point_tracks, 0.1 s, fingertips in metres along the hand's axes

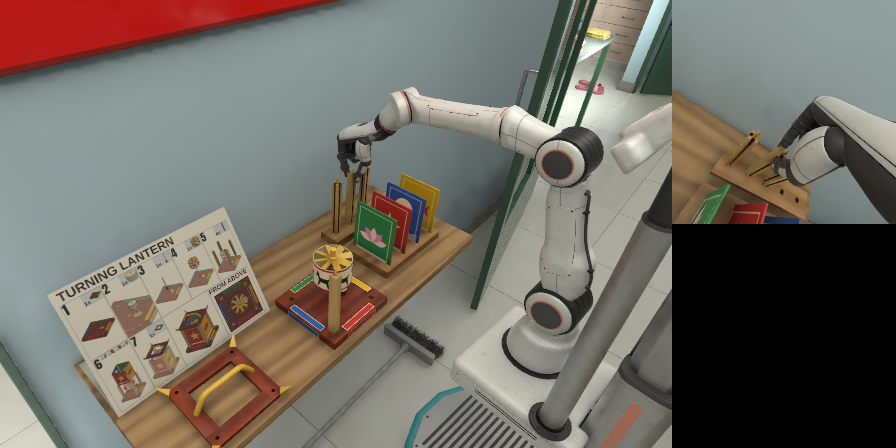R 47 -150 1397, -7 77 64, -72 -48 50, 4, tips 21 46 176, 23 82 178, 9 61 101, -14 57 90, -30 56 81. Base. Camera 948, 3 -79 -61
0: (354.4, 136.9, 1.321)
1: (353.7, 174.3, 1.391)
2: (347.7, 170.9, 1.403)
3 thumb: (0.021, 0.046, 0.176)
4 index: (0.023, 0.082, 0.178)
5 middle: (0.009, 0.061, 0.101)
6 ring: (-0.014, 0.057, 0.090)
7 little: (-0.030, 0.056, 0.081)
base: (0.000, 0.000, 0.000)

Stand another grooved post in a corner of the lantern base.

0: (354.6, 132.0, 1.312)
1: (353.4, 169.6, 1.384)
2: (348.4, 166.8, 1.394)
3 thumb: (0.023, 0.061, 0.172)
4 index: (0.025, 0.068, 0.173)
5 middle: (0.009, 0.062, 0.097)
6 ring: (-0.014, 0.057, 0.085)
7 little: (-0.029, 0.057, 0.078)
